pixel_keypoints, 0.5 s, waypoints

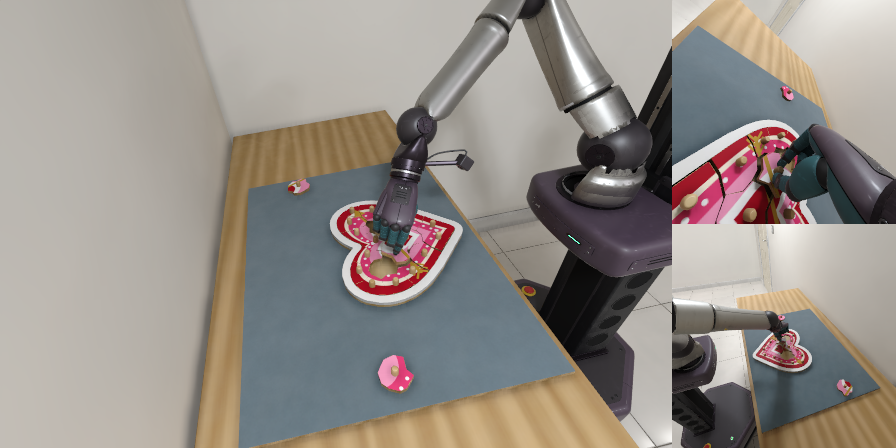R 126 45 711, -4 75 66, -30 62 -73, 2, tips 15 34 125, 16 57 126, 7 45 64, -10 41 58, -22 41 53. Base. Camera 561, -11 -76 -64

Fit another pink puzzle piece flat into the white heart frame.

R573467505563532502561540508t501509498i501491497m500500500r500500500l501500500 B500500500
